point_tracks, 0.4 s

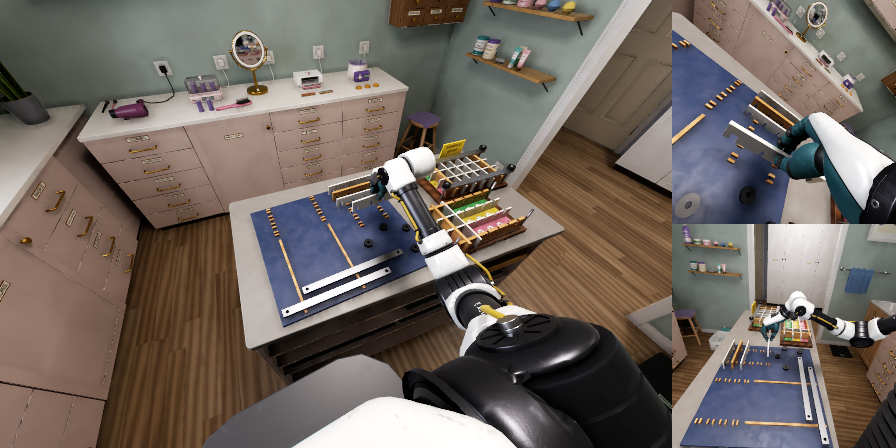R 138 -95 804, -1 62 78, -40 -72 57, 1, tips 15 39 125, 24 55 126, 6 56 125, -10 41 57, -22 41 52. Base. Head -26 48. Camera 674, 0 -67 -75
0: (382.9, 164.7, 0.710)
1: (378.4, 196.2, 0.798)
2: (375.3, 192.1, 0.810)
3: (0.015, 0.039, 0.125)
4: (0.024, 0.055, 0.126)
5: (0.006, 0.056, 0.125)
6: (-0.010, 0.041, 0.057)
7: (-0.022, 0.041, 0.052)
base: (0.000, 0.000, 0.000)
head: (-0.452, 0.838)

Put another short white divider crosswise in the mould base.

0: (383.9, 159.1, 0.696)
1: (379.0, 191.8, 0.784)
2: (376.0, 187.8, 0.795)
3: (0.017, 0.057, 0.118)
4: (0.022, 0.045, 0.122)
5: (0.005, 0.048, 0.122)
6: (-0.011, 0.042, 0.056)
7: (-0.021, 0.041, 0.052)
